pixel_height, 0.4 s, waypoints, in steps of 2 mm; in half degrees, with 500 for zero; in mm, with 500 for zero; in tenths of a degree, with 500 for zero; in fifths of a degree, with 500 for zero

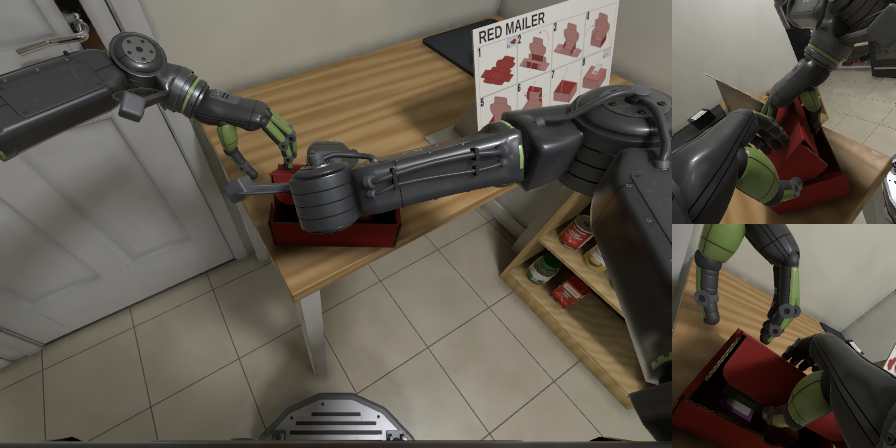R -22 418 380, 1 96 29, 3 -29 96, 68, tips 16 10 125, 21 93 126, 4 94 125, -12 92 121, -28 93 107. L -111 383 394, 31 93 -21, -95 29 -11, 47, tips 15 -16 124, 21 -79 125, 4 -78 125, -13 -78 122, -27 -80 110. Base. Head 0 54. Camera 1325, 0 81 59, 100 0 0

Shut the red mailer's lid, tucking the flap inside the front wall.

R322189451496500500477t499504499i500490500m500493500r500497501l500492502 L268167470500500500499t500500500i500501500m500500500r500501500l500500500
